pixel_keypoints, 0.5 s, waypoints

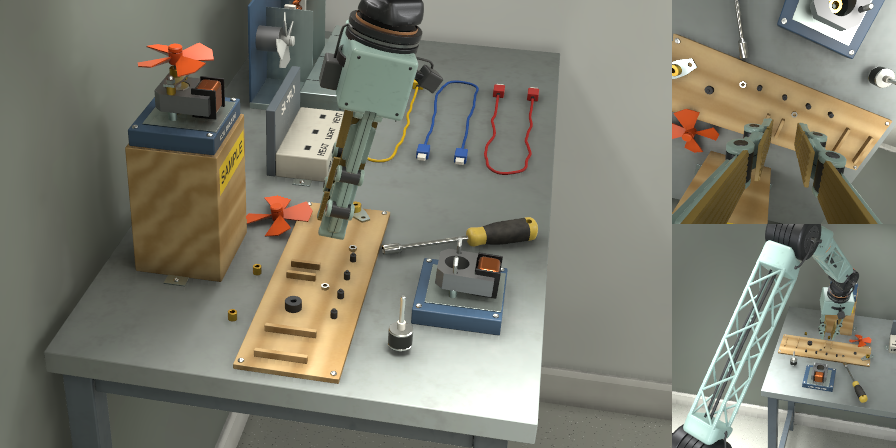R -2 -15 1430, -24 86 44, 6 47 -88, 32. Camera 841, 2 -85 -52

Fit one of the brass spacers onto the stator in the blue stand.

R457380527420479522425509524
